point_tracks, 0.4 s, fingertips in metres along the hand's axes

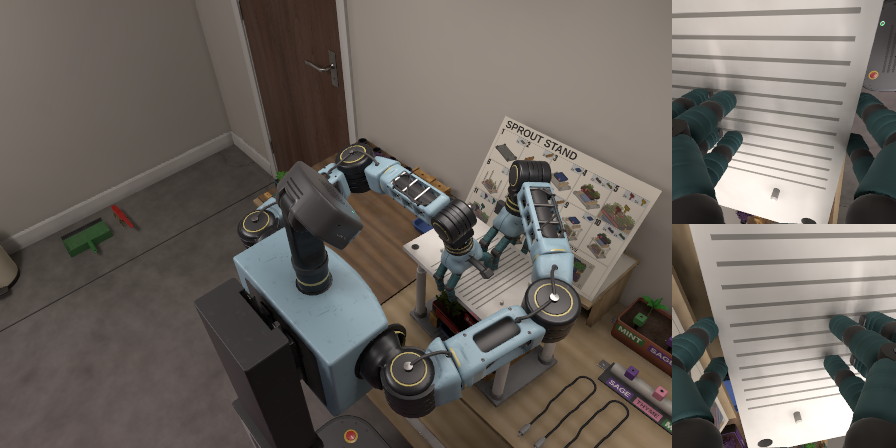R 391 70 1228, -6 77 64, -85 30 -44, 81, tips 19 -55 130, 19 42 131, -19 42 131, -19 -55 130. L 298 119 1192, 31 57 76, -79 59 -12, 86, tips 19 59 129, 19 -44 132, -19 -44 132, -19 59 129. Base. Camera 1254, -10 -71 -70
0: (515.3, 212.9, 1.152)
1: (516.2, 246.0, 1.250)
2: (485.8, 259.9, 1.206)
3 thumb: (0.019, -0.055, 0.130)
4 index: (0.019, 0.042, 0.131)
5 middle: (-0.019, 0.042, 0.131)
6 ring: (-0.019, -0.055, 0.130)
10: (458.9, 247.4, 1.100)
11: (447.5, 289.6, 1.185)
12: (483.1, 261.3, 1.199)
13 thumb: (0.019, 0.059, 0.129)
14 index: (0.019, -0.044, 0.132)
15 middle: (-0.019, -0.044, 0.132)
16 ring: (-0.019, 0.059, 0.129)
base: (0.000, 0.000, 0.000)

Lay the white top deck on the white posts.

0: (520.1, 223.0, 1.163)
1: (518.4, 256.0, 1.258)
2: (492.9, 268.1, 1.221)
3 thumb: (0.019, -0.045, 0.131)
5 middle: (-0.019, 0.043, 0.131)
6 ring: (-0.019, -0.045, 0.131)
10: (465.9, 256.3, 1.114)
11: (457.7, 295.4, 1.200)
12: (487.7, 270.8, 1.211)
13 thumb: (0.019, 0.048, 0.131)
16 ring: (-0.019, 0.047, 0.132)
